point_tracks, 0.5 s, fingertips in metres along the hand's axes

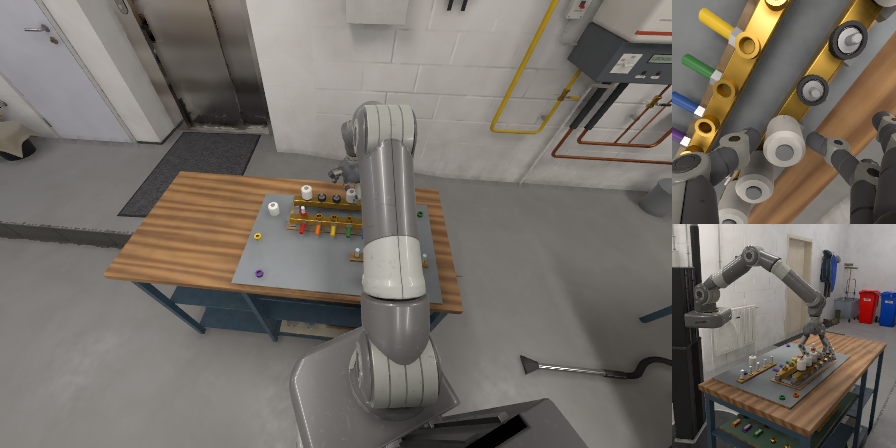R 64 -123 1056, 0 61 79, -41 -72 56, 51, tips 0 -38 175, 30 102 172, 0 36 178, -30 102 173. Base. Head -22 51. Camera 861, 0 -63 -77
0: (352.4, 169.9, 0.962)
1: (354.6, 198.6, 1.037)
2: (346.9, 187.2, 1.076)
3 thumb: (0.000, -0.038, 0.175)
4 index: (0.030, 0.102, 0.172)
5 middle: (0.000, 0.036, 0.178)
6 ring: (-0.030, 0.102, 0.173)
base: (0.000, 0.000, 0.000)
head: (-0.390, 0.886)

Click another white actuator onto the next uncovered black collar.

0: (354.2, 165.7, 0.918)
1: (357.1, 196.4, 0.992)
2: (347.7, 183.7, 1.034)
3 thumb: (0.000, -0.041, 0.175)
4 index: (0.030, 0.124, 0.157)
5 middle: (0.000, 0.039, 0.178)
6 ring: (-0.030, 0.124, 0.158)
